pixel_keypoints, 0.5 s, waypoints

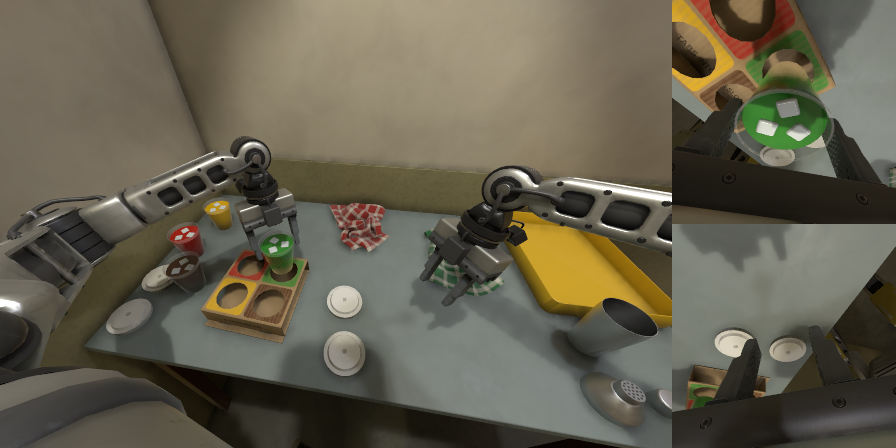R 190 117 435, -28 81 52, 43 59 -68, 48. L -134 50 533, 11 85 52, 84 -36 41, 80. Base. Camera 531, 0 -75 -66

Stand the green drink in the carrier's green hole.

R637519497587573498614615498 L430481548461535538425558547 B500500500
